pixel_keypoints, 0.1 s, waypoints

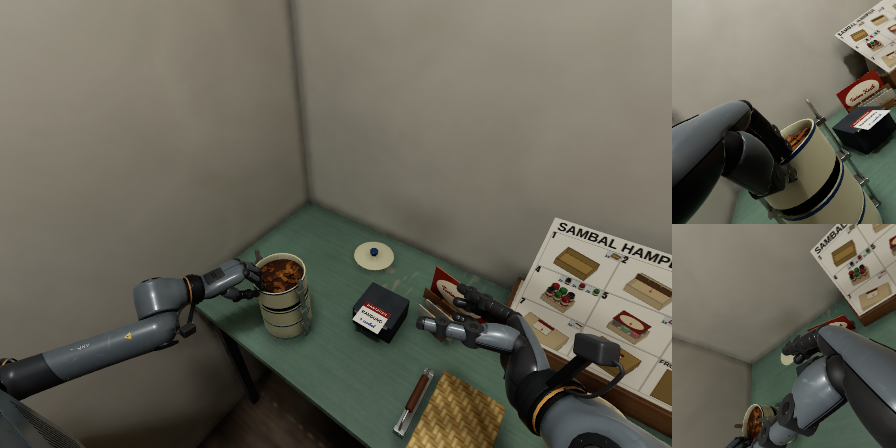R 151 116 445, -73 -26 63, 67 -11 74, 96, tips 17 -13 122, 29 106 123, 6 107 125, -18 107 121. L -189 158 795, 49 43 76, -63 77 -3, 0, tips 17 -36 123, 24 -54 125, 6 -52 124, -13 -55 121. Base. Camera 1627, -3 -76 -65

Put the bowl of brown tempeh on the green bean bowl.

R710694498t500500500 L385581512421605511424599511t504469485i498523489m500505497r500506497 B500500500
